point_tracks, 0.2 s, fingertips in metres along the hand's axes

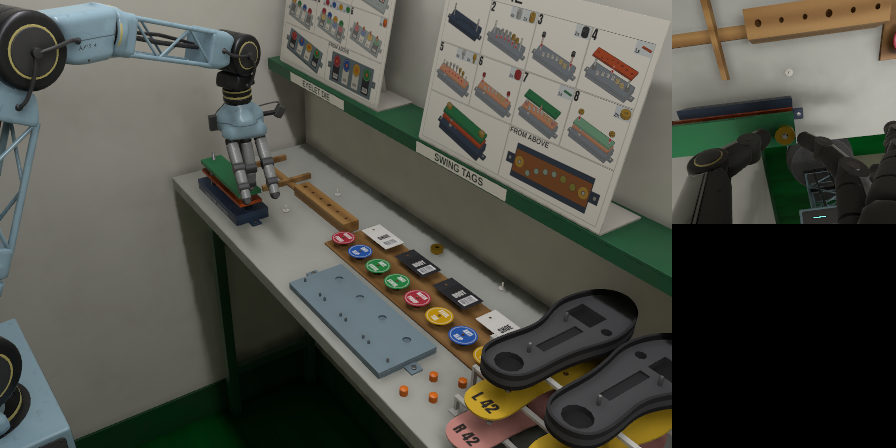R -201 -104 1517, 1 86 50, 38 46 -80, 35, tips 0 -30 176, 30 124 157, 0 28 178, -30 124 157. Base. Camera 783, -1 -86 -51
0: (239.1, 124.6, 1.457)
1: (240.3, 170.6, 1.539)
2: (247.1, 180.8, 1.495)
3 thumb: (0.000, -0.030, 0.176)
4 index: (0.030, 0.124, 0.157)
5 middle: (0.000, 0.028, 0.178)
6 ring: (-0.030, 0.124, 0.157)
base: (0.000, 0.000, 0.000)

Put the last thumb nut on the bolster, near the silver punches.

0: (239.3, 121.3, 1.452)
1: (240.5, 167.5, 1.535)
2: (247.4, 177.7, 1.491)
5 middle: (0.000, 0.029, 0.178)
6 ring: (-0.030, 0.125, 0.157)
